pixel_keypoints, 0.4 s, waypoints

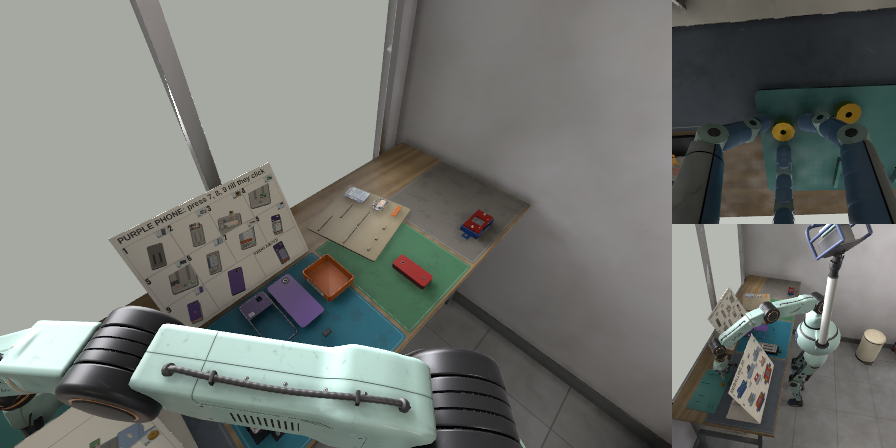R -553 400 645, 1 69 72, -99 12 -11, 36, tips 0 -26 147, 22 13 147, -23 13 146. Base. Camera 768, 0 -69 -72

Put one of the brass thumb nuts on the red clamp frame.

R200758502253777502228783504t500506500i495498500m504498500 B501500500
